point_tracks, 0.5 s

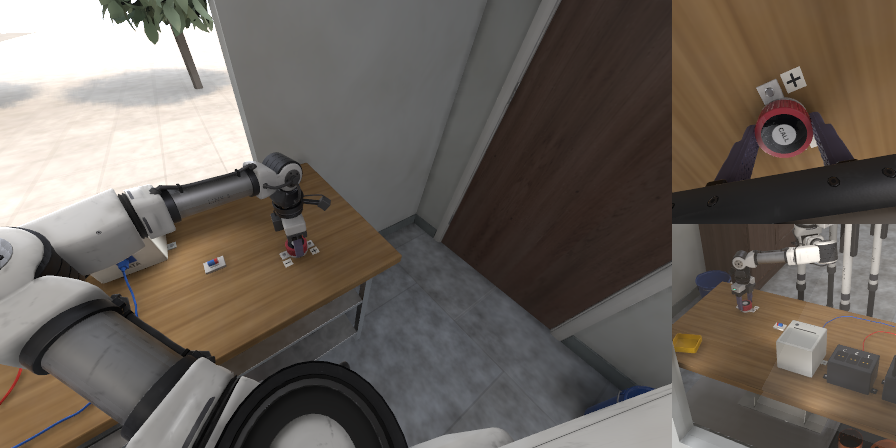R -109 53 614, 1 71 70, 36 65 -66, 56. Base. Camera 496, 0 -71 -70
0: (288.7, 209.4, 0.530)
1: (292.1, 232.9, 0.640)
2: (299.0, 252.7, 0.589)
base: (0.000, 0.000, 0.000)

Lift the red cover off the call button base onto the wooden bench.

0: (288.1, 209.5, 0.530)
1: (290.8, 232.0, 0.642)
2: (299.2, 254.5, 0.584)
